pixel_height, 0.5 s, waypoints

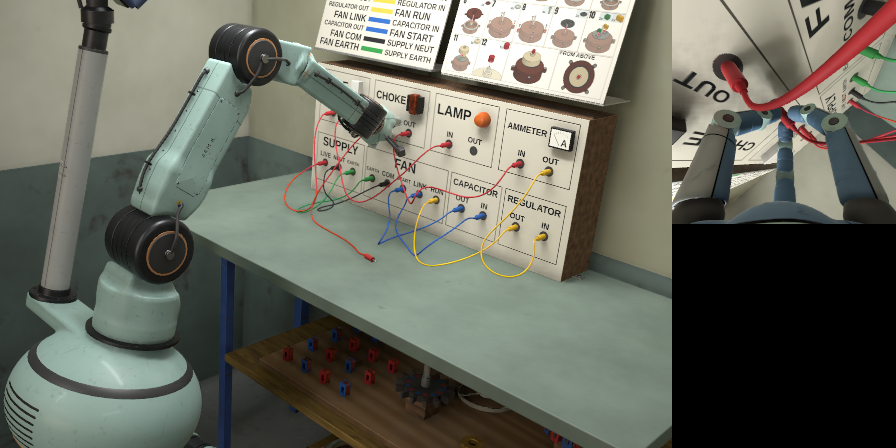R 137 402 1842, 22 30 93, -93 34 11, 9, tips 0 -11 144, 9 8 146, -11 9 146. Base. Camera 630, 2 34 94, 100 -7 0

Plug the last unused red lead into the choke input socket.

R379128227500500500491t500500500i481494489m519494489 B500500500
